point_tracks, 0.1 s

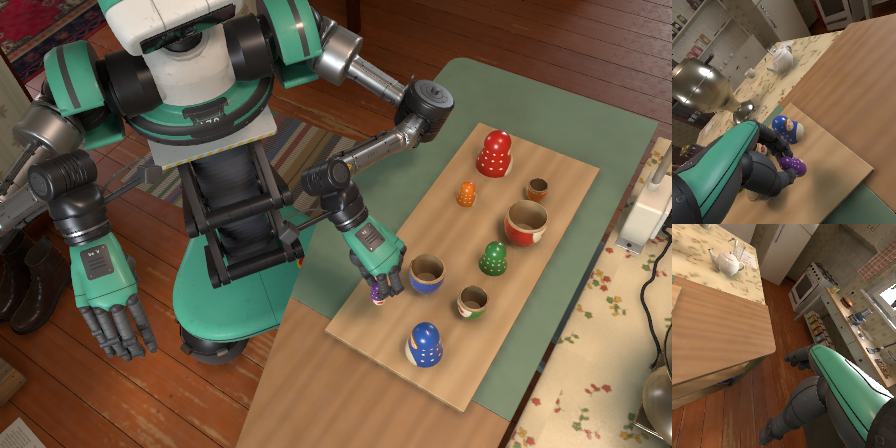R -280 125 855, 7 60 80, 35 73 -58, 96, tips 15 -12 123, 21 106 124, 4 106 125, -13 107 122, -28 104 102. L 72 107 1035, 15 59 79, -67 -52 52, 13, tips 15 -33 124, 23 -61 125, 6 -61 125, -10 -43 56, -22 -42 51. Camera 1774, -7 -60 -80
0: (107.3, 265.5, 0.759)
1: (132.7, 278.9, 0.888)
2: (146.1, 345.6, 0.821)
3: (0.015, -0.012, 0.123)
4: (0.021, 0.106, 0.124)
5: (0.004, 0.106, 0.125)
6: (-0.013, 0.107, 0.122)
7: (-0.028, 0.104, 0.102)
10: (369.5, 245.7, 0.940)
11: (370.1, 279.3, 1.043)
12: (383.7, 290.4, 1.026)
13: (0.015, -0.033, 0.124)
14: (0.023, -0.061, 0.125)
15: (0.006, -0.061, 0.125)
16: (-0.010, -0.043, 0.056)
17: (-0.022, -0.042, 0.051)

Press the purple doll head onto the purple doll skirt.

0: (107.6, 265.4, 0.759)
1: (132.9, 278.8, 0.888)
2: (146.3, 345.4, 0.821)
10: (386.8, 223.3, 0.927)
11: (388.4, 261.6, 1.028)
12: (396.9, 268.1, 1.017)
13: (0.018, -0.051, 0.118)
14: (0.021, -0.050, 0.121)
15: (0.006, -0.052, 0.121)
